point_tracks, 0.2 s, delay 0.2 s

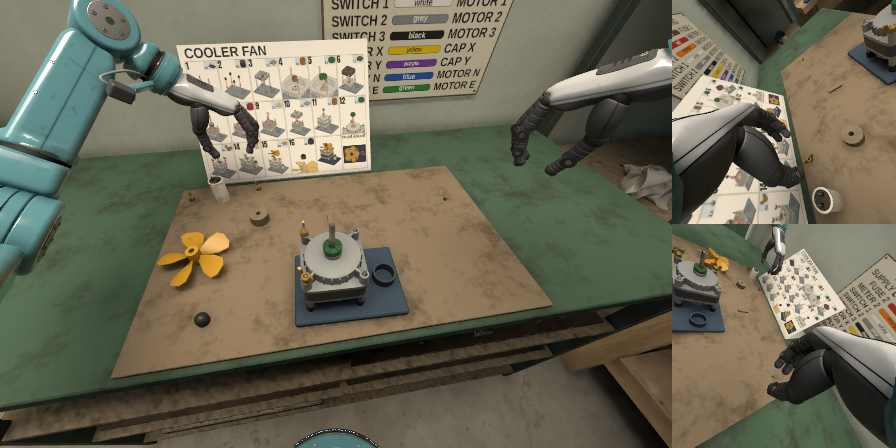R 288 -91 348, 0 67 75, -71 -52 47, 24, tips 15 28 125, 23 66 126, 6 67 126. L -211 -152 495, 0 67 74, -91 30 -28, 52, tips 15 -15 124, 24 -80 125, 6 -85 125. Base. Head 0 48. Camera 400, 0 -67 -74
0: (608.2, 61.2, 0.258)
1: (555.6, 165.6, 0.337)
2: (521.7, 153.2, 0.358)
3: (0.015, 0.028, 0.125)
4: (0.023, 0.066, 0.126)
5: (0.006, 0.067, 0.126)
10: (207.7, 82.6, 0.406)
11: (211.8, 151.8, 0.485)
12: (248.5, 144.0, 0.505)
13: (0.015, -0.015, 0.124)
14: (0.024, -0.080, 0.125)
15: (0.006, -0.085, 0.125)
base: (0.000, 0.000, 0.000)
head: (0.000, 0.838)

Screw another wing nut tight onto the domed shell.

0: (608.4, 61.2, 0.258)
1: (555.7, 165.6, 0.337)
2: (521.7, 153.2, 0.358)
3: (0.015, 0.027, 0.125)
10: (234.7, 111.0, 0.473)
11: (239.9, 165.8, 0.557)
12: (260.6, 161.9, 0.568)
13: (0.015, -0.026, 0.124)
14: (0.024, -0.068, 0.125)
15: (0.006, -0.069, 0.125)
